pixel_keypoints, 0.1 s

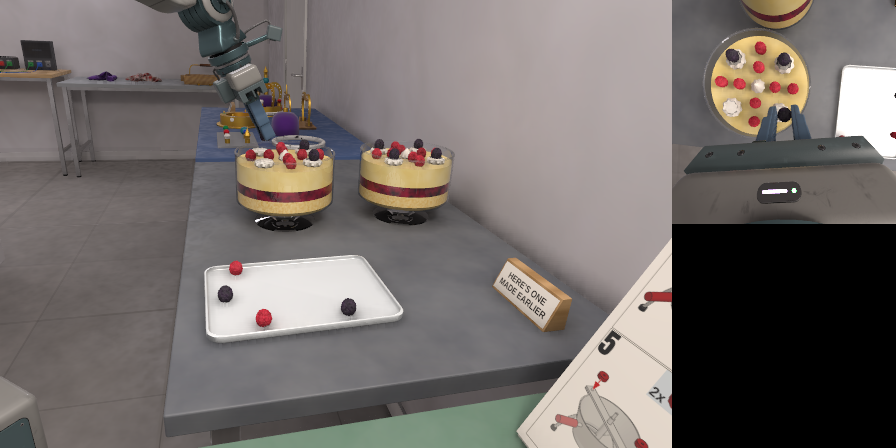R -130 -171 853, 35 79 50, 42 35 -84, 19. Base. Camera 360, 4 -93 -37

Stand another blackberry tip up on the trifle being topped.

R398260560424347553429351561 B500500500
